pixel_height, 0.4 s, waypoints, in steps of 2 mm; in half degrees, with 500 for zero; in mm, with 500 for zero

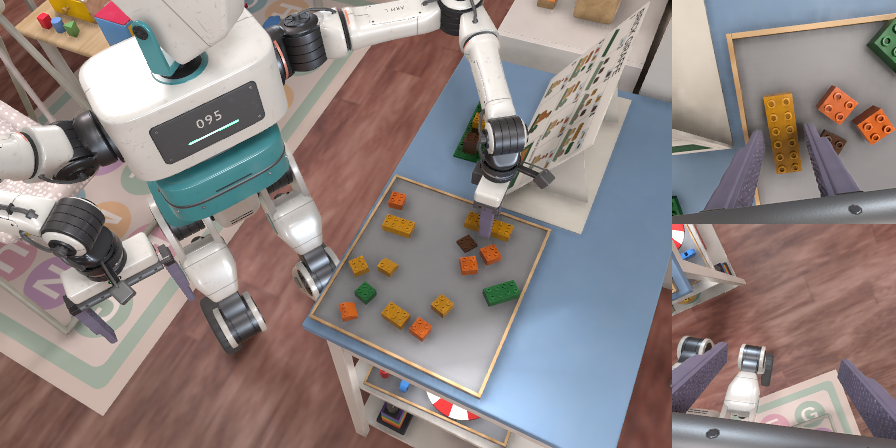R -405 839 415, 0 100 0, -86 0 -50, 128. L 205 1029 682, 0 100 0, -46 0 -89, 46. Camera 1829, -9 82 56, 99 11 0

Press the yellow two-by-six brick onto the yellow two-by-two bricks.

R149312495 L488223394500500500460
